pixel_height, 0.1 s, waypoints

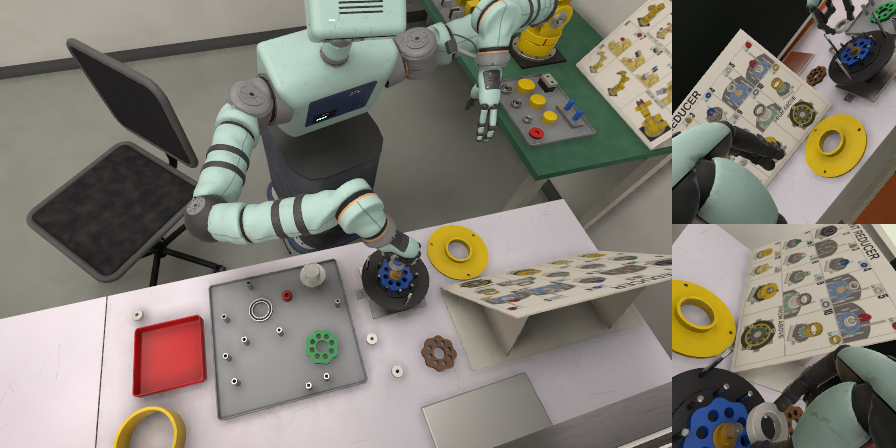R 130 677 309, -1 100 -1, 96 0 -29, 16, tips 13 19 104, 13 58 105, 5 37 54. L 315 591 613, 0 100 0, -12 0 99, 81, tips 13 10 103, 18 -89 104, 3 -90 105. Base. Camera 832, 0 86 50, 100 -1 0

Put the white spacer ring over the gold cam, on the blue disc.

R399262138500499499486t501511498i501490498m500500499 L474121241 B500500500
